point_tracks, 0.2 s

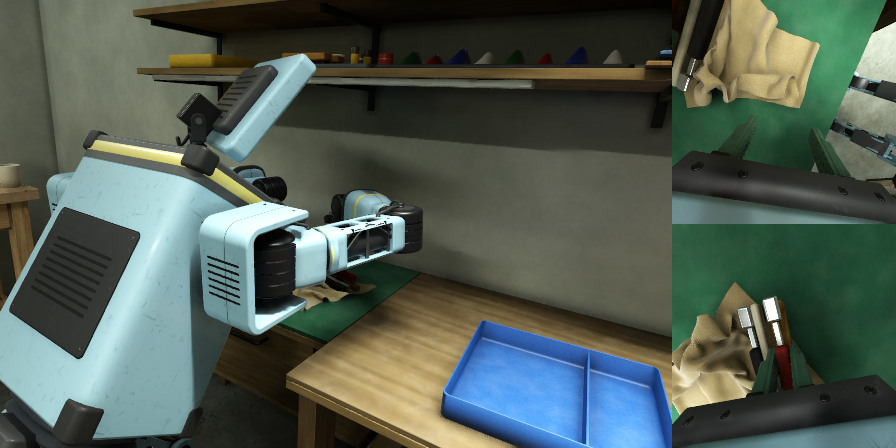R -3 139 1295, -16 91 38, 73 -15 67, 17. L -172 116 1162, 0 97 24, -51 21 -84, 71. Base. Camera 513, 5 -96 -27
0: (340.5, 233.3, 1.250)
1: (329.3, 270.7, 1.283)
2: (338.3, 267.9, 1.308)
10: (269.5, 222.8, 1.134)
11: (260.2, 271.1, 1.124)
12: (281.5, 261.2, 1.201)
base: (0.000, 0.000, 0.000)

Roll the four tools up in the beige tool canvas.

0: (340.8, 233.7, 1.249)
1: (330.6, 270.7, 1.286)
2: (337.6, 268.6, 1.305)
10: (269.5, 222.7, 1.134)
11: (260.2, 271.0, 1.124)
12: (281.5, 261.2, 1.200)
